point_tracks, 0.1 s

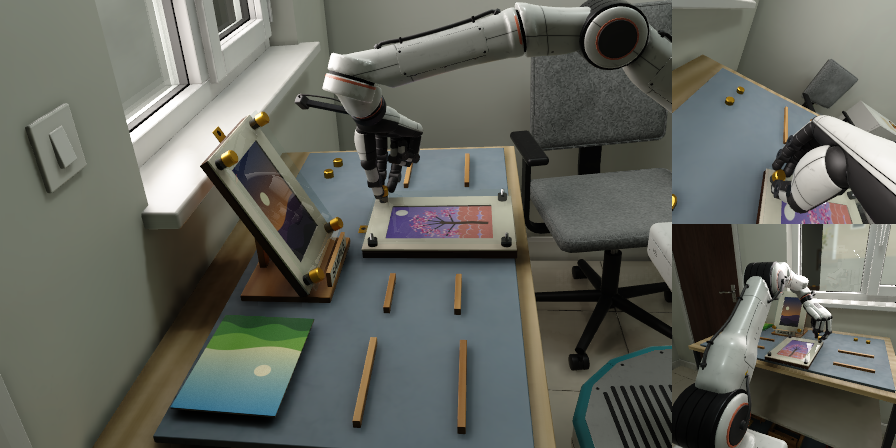R 93 -79 1338, 8 89 46, 48 -44 76, 13, tips 20 48 177, 34 82 178, 8 83 178, -15 61 79, -31 60 72. Base. Camera 632, -10 -88 -47
0: (378.0, 127.4, 1.283)
1: (377.6, 187.3, 1.325)
2: (384.6, 180.8, 1.350)
3: (0.020, 0.048, 0.177)
4: (0.034, 0.082, 0.178)
5: (0.008, 0.083, 0.178)
6: (-0.015, 0.061, 0.079)
7: (-0.031, 0.060, 0.072)
base: (0.000, 0.000, 0.000)

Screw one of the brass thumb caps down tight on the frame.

0: (377.6, 127.6, 1.283)
1: (378.0, 186.2, 1.331)
2: (384.2, 182.7, 1.344)
3: (0.023, 0.061, 0.173)
4: (0.032, 0.075, 0.176)
5: (0.008, 0.078, 0.176)
7: (-0.030, 0.059, 0.073)
